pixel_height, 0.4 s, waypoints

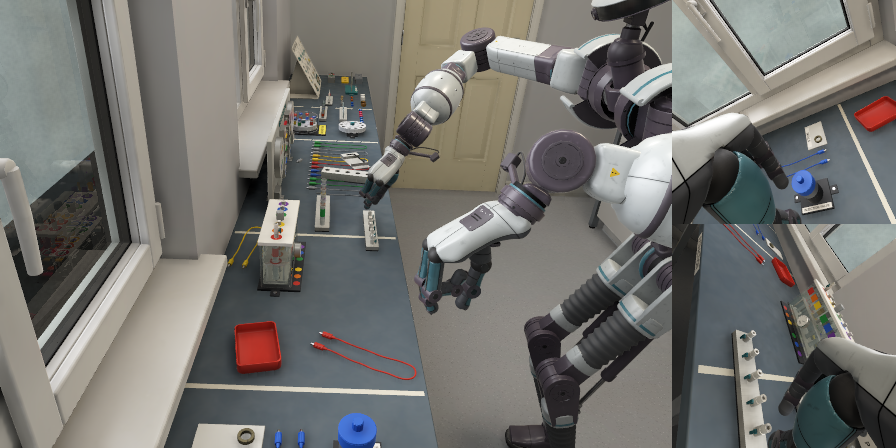R 139 701 1445, -27 95 15, -63 -5 -78, 9, tips 21 37 153, 23 79 155, 9 54 93. L 188 469 636, 0 100 -1, 96 0 28, 15, tips 22 -34 153, 23 -83 155, 9 -54 93. Base. Camera 777, 2 48 88, 100 -4 0

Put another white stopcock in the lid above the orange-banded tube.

R370209046499499500501t500500500i499501500m500500499 L448299307500500500501t500500500i500500500m500500500 B500500500
